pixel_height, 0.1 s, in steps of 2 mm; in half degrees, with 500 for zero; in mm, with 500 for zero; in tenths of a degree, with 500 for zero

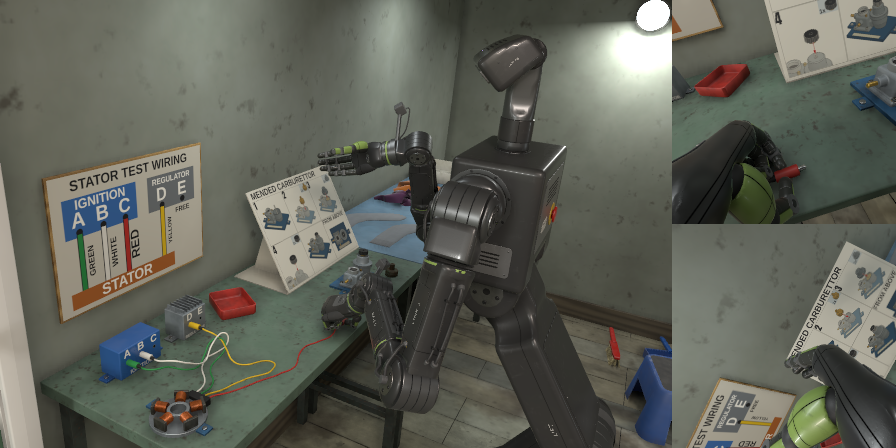R 0 323 1361, -95 7 -30, -26 36 90, 96, tips 15 -12 123, 21 106 124, 4 106 125, -13 107 122, -28 104 102. L 60 736 1249, 15 91 38, 91 1 -41, 1, tips 18 -34 105, 19 -57 107, 6 -44 71, -10 -40 63, -21 -39 57. Base. Camera 1511, 2 35 94, 100 -6 0

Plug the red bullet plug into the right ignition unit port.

R327154594 L342323389500500500499t500497500i501504500m500500497r500500498l500500498 B500500500
